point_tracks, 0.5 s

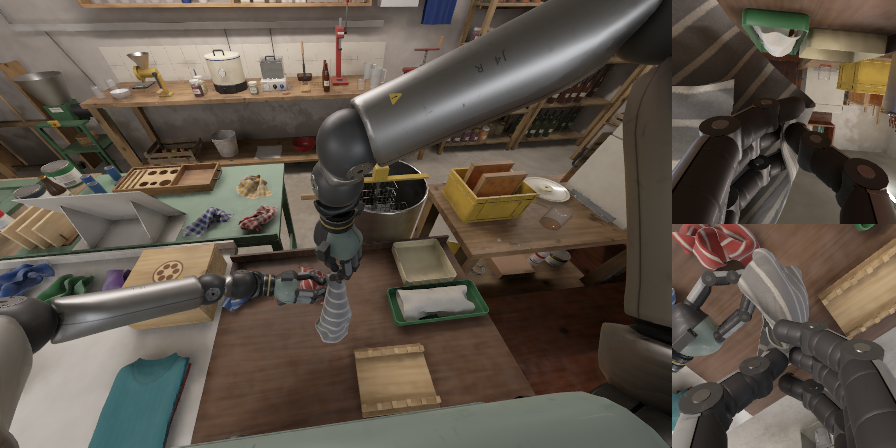R 3 97 496, 0 69 72, 88 35 -33, 0, tips 0 -6 143, 23 2 144, 0 11 148, -23 1 144. L -33 189 668, 96 11 27, -12 -72 69, 1, tips 0 10 146, 23 5 145, 0 -9 148, -23 1 145. Base. Camera 778, 0 -69 -73
0: (336.3, 231.0, 0.409)
1: (332.3, 265.1, 0.500)
2: (340.2, 268.8, 0.493)
3: (0.000, -0.006, 0.143)
4: (0.023, 0.002, 0.144)
5: (0.000, 0.011, 0.148)
6: (-0.023, 0.001, 0.144)
10: (282.8, 284.9, 0.635)
11: (323.5, 283.2, 0.675)
12: (324.1, 289.5, 0.661)
13: (0.000, 0.010, 0.146)
14: (0.023, 0.005, 0.145)
15: (0.000, -0.009, 0.148)
16: (-0.023, 0.001, 0.145)
base: (0.000, 0.000, 0.000)

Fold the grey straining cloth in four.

0: (336.3, 230.9, 0.409)
1: (332.3, 265.1, 0.500)
2: (340.2, 268.8, 0.493)
3: (0.000, 0.000, 0.140)
4: (0.023, 0.003, 0.144)
5: (0.000, 0.002, 0.144)
6: (-0.023, 0.002, 0.145)
10: (282.8, 284.9, 0.635)
11: (323.5, 283.2, 0.675)
12: (324.0, 289.4, 0.661)
13: (0.000, -0.004, 0.140)
14: (0.023, 0.006, 0.144)
15: (0.000, 0.003, 0.144)
16: (-0.023, 0.004, 0.144)
